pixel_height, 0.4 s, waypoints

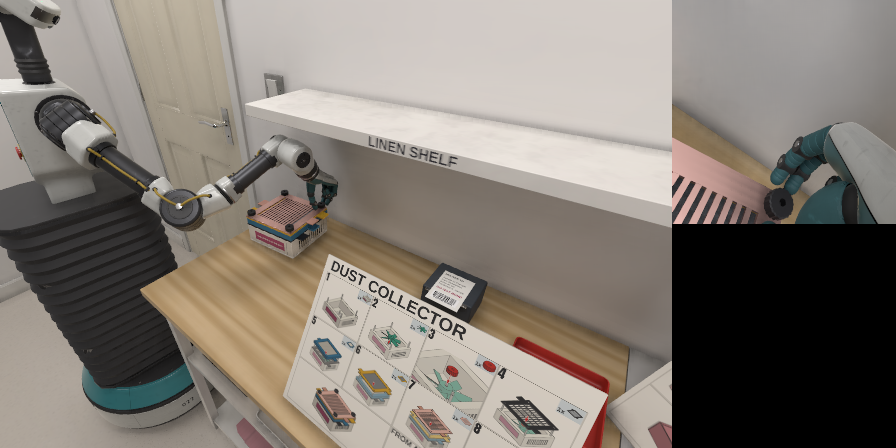R -56 533 926, -1 100 -2, 64 2 77, 30, tips 15 25 124, 24 70 125, 6 70 125, -10 40 64, -22 39 59. Base. Camera 647, -1 55 83, 100 1 0

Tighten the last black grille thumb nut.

R320202114502448500486t500507500i500492500m500492500r499500502l500500501 B500500500
